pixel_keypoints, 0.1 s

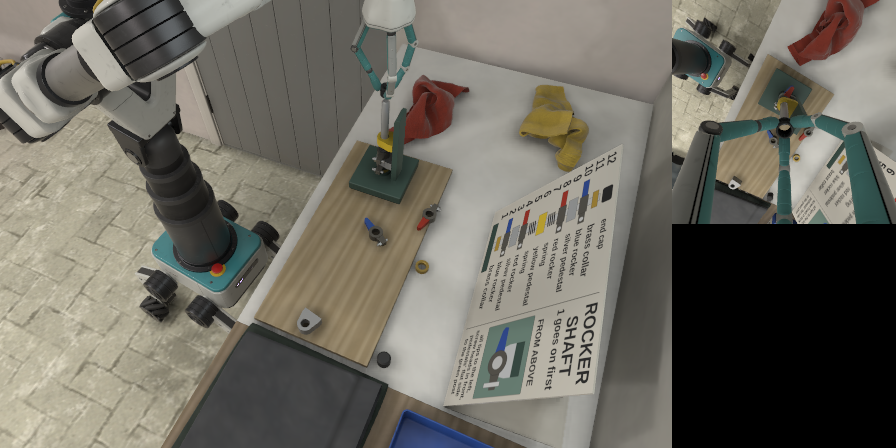R 93 -253 967, 5 55 83, 90 33 -27, 17, tips 0 -14 199, 13 8 199, -13 8 199. Camera 937, -5 -56 -83

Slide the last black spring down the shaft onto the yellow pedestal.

R551224514543302510554306514t500510497i486492495m514492495
